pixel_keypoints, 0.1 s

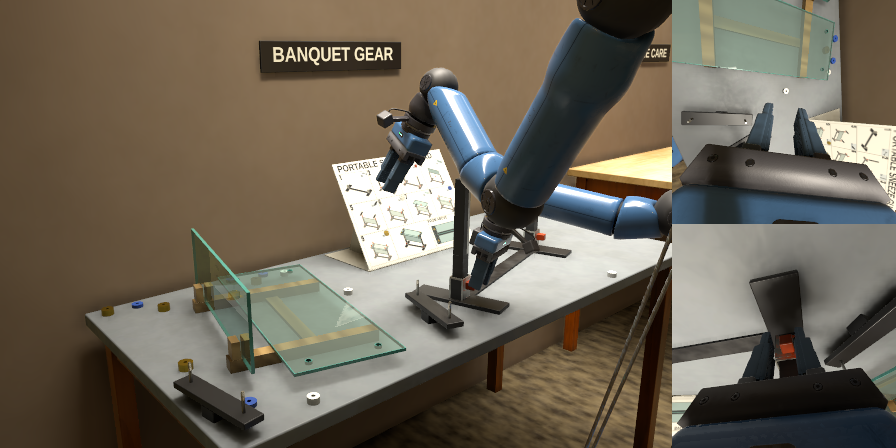R 323 128 1361, -20 89 41, -60 22 -77, 29. L 109 -90 1283, -42 80 42, -28 -55 78, 30. Base. Camera 532, -2 -97 -25

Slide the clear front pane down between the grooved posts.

R658513499 L559369493530434493540453496
